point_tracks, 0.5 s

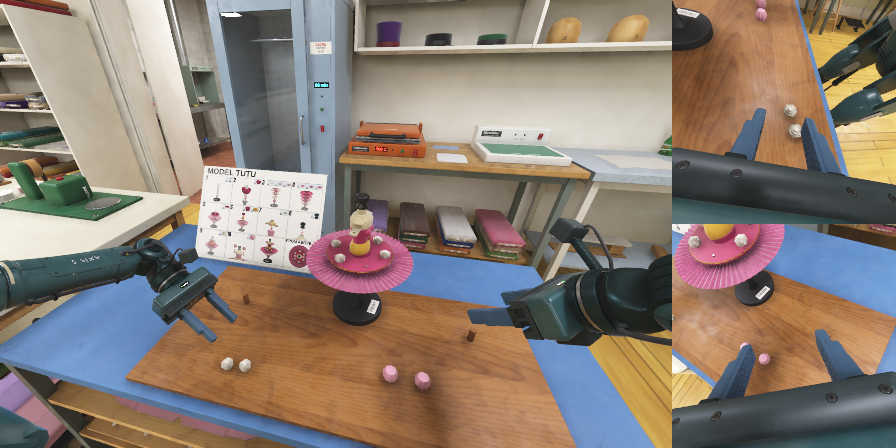R 247 129 413, -33 32 89, 89 -22 40, 70. L -232 205 536, 74 67 -4, -44 44 -79, 42. Base. Camera 525, 0 -87 -49
0: (583.3, 301.5, 0.307)
1: (474.3, 316.5, 0.395)
2: (511.9, 296.2, 0.432)
10: (177.1, 284.7, 0.541)
11: (207.5, 336.9, 0.512)
12: (231.5, 314.0, 0.561)
base: (0.000, 0.000, 0.000)

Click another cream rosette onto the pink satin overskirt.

10: (165.0, 300.2, 0.543)
11: (193.6, 353.4, 0.509)
12: (219.4, 329.3, 0.557)
